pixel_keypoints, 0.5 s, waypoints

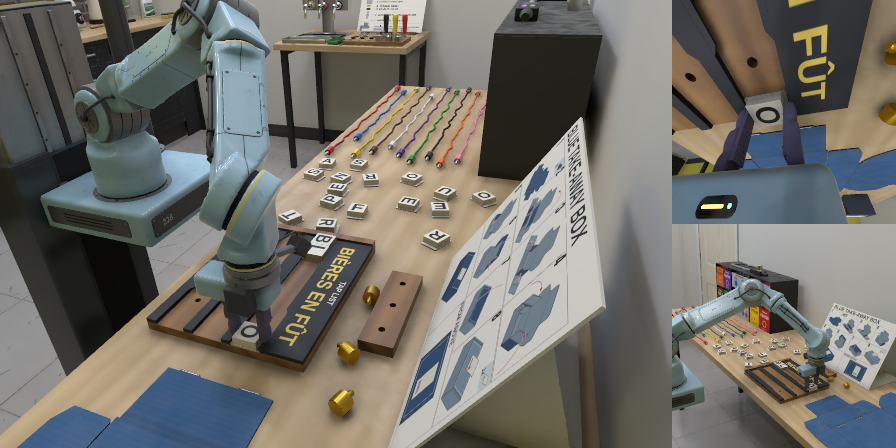R -99 141 640, 4 87 49, 93 15 -34, 35. Base. Camera 473, -4 -87 -49

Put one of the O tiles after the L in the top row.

R456480654457581631469585650 B500500500
